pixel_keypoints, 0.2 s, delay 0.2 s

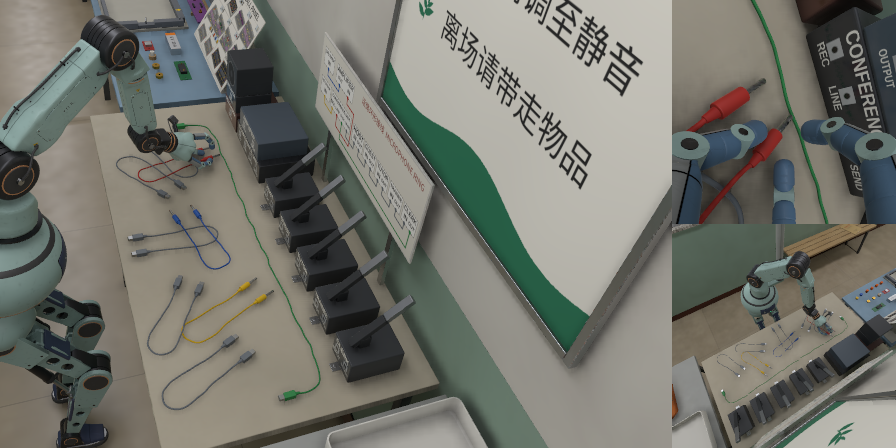R -402 -220 2092, 53 11 84, 83 10 -54, 32, tips 0 -24 146, 21 12 146, -21 12 147. Base. Camera 1358, 13 -72 -69

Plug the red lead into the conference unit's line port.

R345386506369397504378398508t500507499i492495497m509495497 B500500500
